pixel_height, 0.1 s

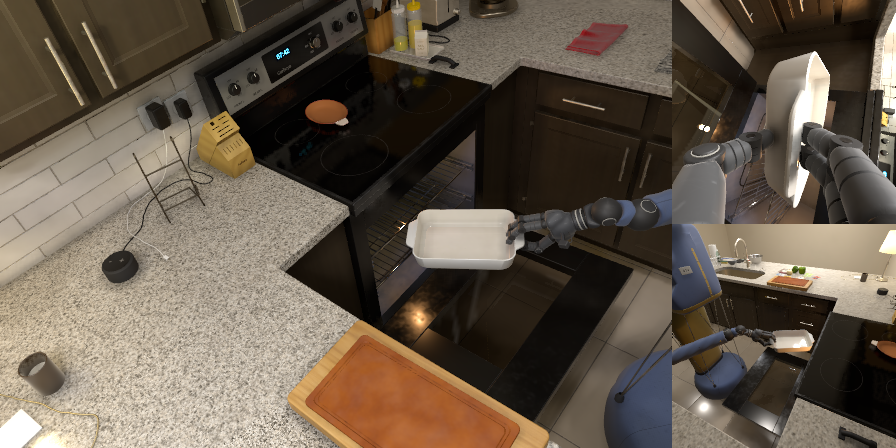R 345 1198 1147, -87 46 20, -45 -89 9, 13, tips 0 -24 174, 15 11 178, -15 11 177. Camera 1611, -11 67 73, 99 16 0

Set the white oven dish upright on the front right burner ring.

R516225472502499509487t500527490i500480489m500480490
